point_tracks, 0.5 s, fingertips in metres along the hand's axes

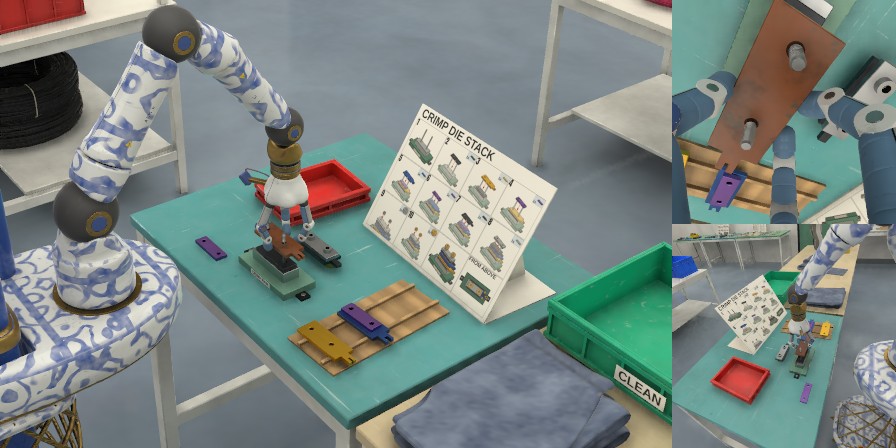R -100 24 2118, -1 84 55, 80 -32 50, 39, tips 0 -45 149, 16 10 146, -17 10 147. Base. Camera 1279, 1 -84 -55
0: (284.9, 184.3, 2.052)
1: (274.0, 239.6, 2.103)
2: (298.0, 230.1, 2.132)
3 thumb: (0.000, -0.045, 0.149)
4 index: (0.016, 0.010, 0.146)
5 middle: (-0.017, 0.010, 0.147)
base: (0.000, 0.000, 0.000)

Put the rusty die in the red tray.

0: (285.2, 150.5, 2.017)
1: (277.4, 206.7, 2.071)
2: (295.5, 199.1, 2.095)
3 thumb: (0.000, -0.023, 0.145)
4 index: (0.017, 0.009, 0.147)
5 middle: (-0.016, 0.010, 0.147)
